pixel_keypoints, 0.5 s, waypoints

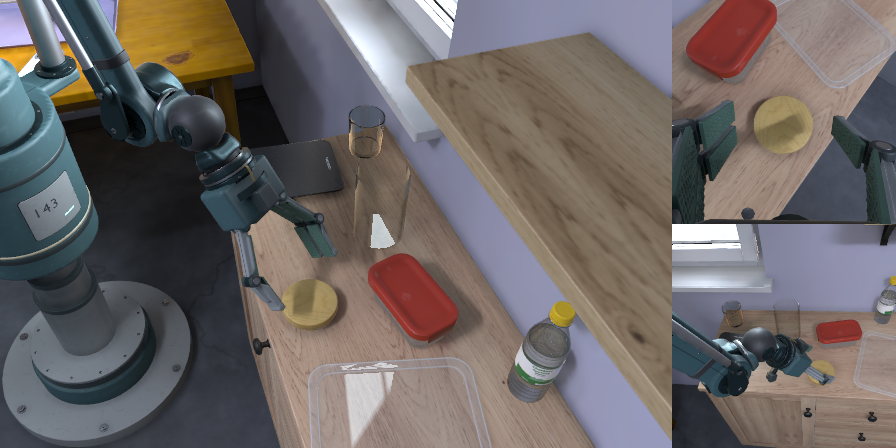R -63 87 1024, 48 79 38, -54 61 -58, 126. Camera 896, 2 -68 -73

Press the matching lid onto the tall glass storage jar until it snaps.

R436528528494567527447652529
